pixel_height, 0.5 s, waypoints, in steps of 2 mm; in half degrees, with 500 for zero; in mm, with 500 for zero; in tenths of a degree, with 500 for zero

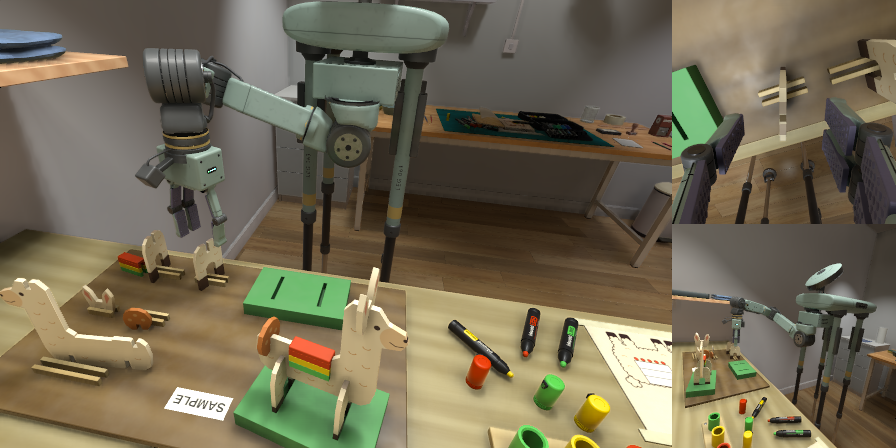R -213 323 501, 0 100 0, -88 0 48, 62. Base. Camera 1251, 3 51 86, 100 -5 0

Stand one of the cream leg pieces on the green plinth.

R206249443500500500460 B500500500
